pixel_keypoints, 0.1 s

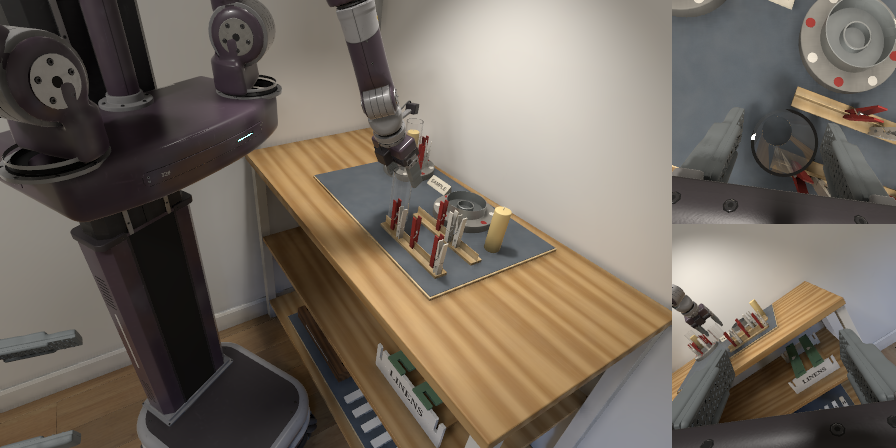R -288 173 421, 93 -13 35, 30 82 -49, 94. L 165 -120 960, 35 57 74, 60 47 -64, 69. Base. Camera 1408, 2 -82 -57

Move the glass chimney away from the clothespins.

R112792500 L555371500580436500554414500 B500500500
